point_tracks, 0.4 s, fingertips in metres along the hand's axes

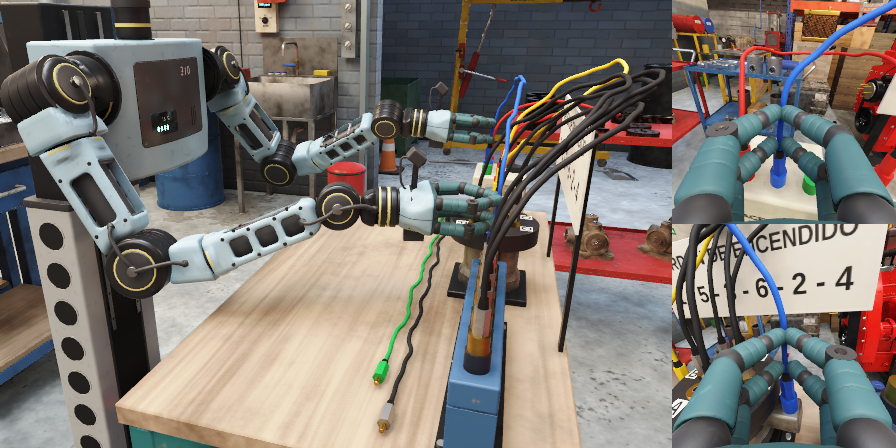R 224 -21 793, 100 3 -3, -4 45 -89, 0, tips 19 -5 131, 19 7 133, -19 10 133, -19 -7 133. L 330 -201 1173, 99 13 -11, -14 29 -95, 0, tips 18 4 131, 19 -9 132, -19 -13 131, -19 4 131. Base. Camera 417, 0 -94 -34
0: (405.9, 206.3, 0.797)
1: (486.7, 205.6, 0.802)
2: (489.7, 211.3, 0.784)
3 thumb: (0.019, -0.005, 0.131)
4 index: (0.019, 0.007, 0.133)
5 middle: (-0.019, 0.010, 0.133)
6 ring: (-0.019, -0.007, 0.133)
10: (431.7, 123.7, 1.187)
11: (488.0, 130.5, 1.164)
12: (486.8, 129.4, 1.183)
13 thumb: (0.018, 0.004, 0.131)
14 index: (0.019, -0.009, 0.132)
15 middle: (-0.019, -0.013, 0.131)
16 ring: (-0.019, 0.004, 0.131)
base: (0.000, 0.000, 0.000)

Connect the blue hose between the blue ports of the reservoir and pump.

0: (414.3, 184.6, 0.785)
1: (491.1, 204.3, 0.802)
2: (493.8, 210.2, 0.783)
3 thumb: (0.019, 0.004, 0.125)
4 index: (0.019, -0.012, 0.122)
5 middle: (-0.019, -0.011, 0.121)
6 ring: (-0.019, 0.011, 0.122)
10: (438.2, 108.7, 1.174)
11: (490.5, 129.7, 1.163)
12: (489.2, 128.6, 1.182)
13 thumb: (0.018, -0.002, 0.125)
14 index: (0.019, 0.009, 0.122)
15 middle: (-0.019, 0.007, 0.121)
16 ring: (-0.019, -0.009, 0.121)
